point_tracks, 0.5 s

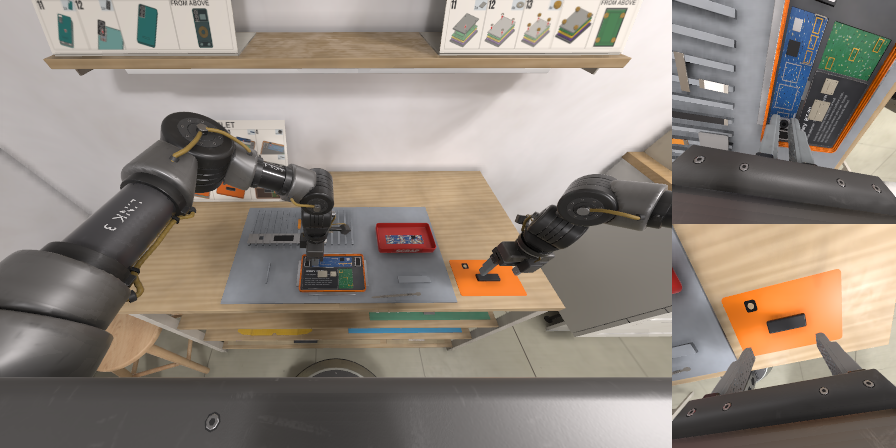R 471 134 642, 0 62 79, 100 -1 0, 86. L -66 113 720, -8 67 74, 1 74 -67, 13. Base. Head 0 52. Camera 669, 0 -61 -79
0: (527.6, 247.5, 0.548)
1: (481.0, 269.9, 0.642)
2: (517.8, 269.6, 0.642)
10: (315.0, 234.6, 0.631)
11: (314.1, 262.6, 0.709)
12: (314.6, 253.8, 0.731)
base: (0.000, 0.000, 0.000)
head: (0.000, 0.908)

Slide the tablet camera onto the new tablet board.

0: (527.7, 247.5, 0.548)
1: (481.1, 269.9, 0.642)
2: (517.8, 269.6, 0.643)
10: (317.4, 234.3, 0.641)
11: (314.6, 262.7, 0.715)
12: (315.1, 254.9, 0.737)
